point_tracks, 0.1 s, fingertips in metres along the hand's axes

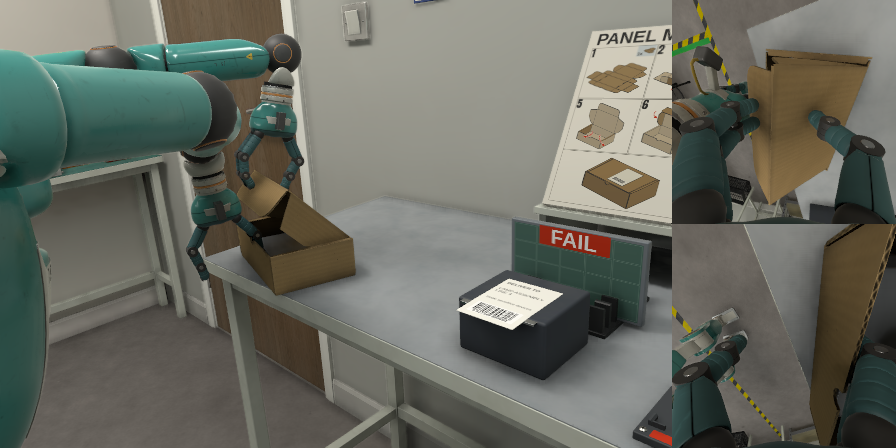R -199 76 1042, 17 93 33, 90 -28 33, 84, tips 0 -51 145, 12 50 146, -12 50 147. L -131 -81 1053, -14 97 20, 90 4 44, 54, tips 0 36 145, 12 -35 146, -12 -35 146. Base. Camera 1192, -9 -95 -31
0: (214.1, 203.4, 1.002)
1: (202.4, 271.8, 1.025)
2: (255.4, 254.9, 1.059)
3 thumb: (0.000, -0.051, 0.145)
4 index: (0.012, 0.050, 0.146)
5 middle: (-0.012, 0.050, 0.147)
10: (273.6, 116.9, 1.029)
11: (284.7, 181.7, 1.069)
12: (247.5, 179.0, 1.037)
13 thumb: (0.000, 0.036, 0.145)
14 index: (0.012, -0.035, 0.146)
15 middle: (-0.012, -0.035, 0.146)
base: (0.000, 0.000, 0.000)

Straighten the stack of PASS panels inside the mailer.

0: (213.3, 207.3, 0.999)
1: (205.5, 275.7, 1.025)
2: (257.0, 256.5, 1.058)
4 index: (0.012, 0.049, 0.147)
5 middle: (-0.012, 0.049, 0.147)
10: (273.9, 117.2, 1.030)
11: (284.8, 181.9, 1.070)
12: (248.1, 179.3, 1.038)
14 index: (0.012, -0.034, 0.146)
15 middle: (-0.012, -0.034, 0.145)
